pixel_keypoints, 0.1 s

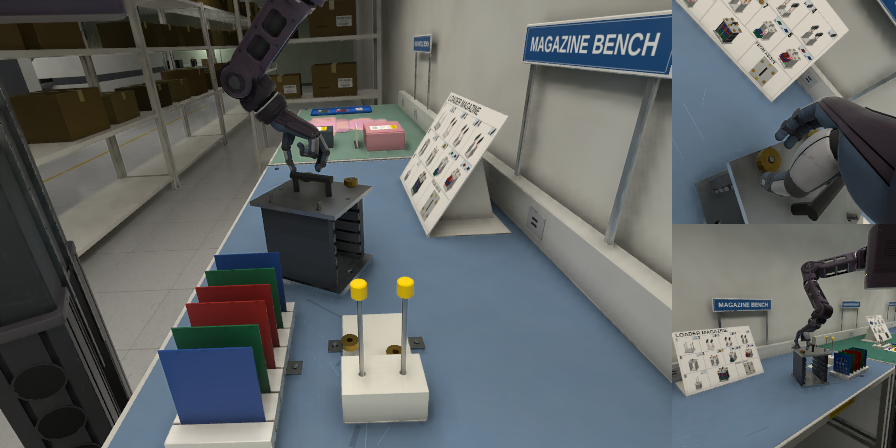R -61 -116 764, 6 90 43, 99 -10 9, 36, tips 12 15 104, 20 63 105, 5 63 105, -8 34 53, -18 33 49. Base. Camera 415, -6 -90 -43

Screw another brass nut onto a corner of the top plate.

R460298464451399452481391481t500500500i500500500m500500500r500500502l500500500 B500500500
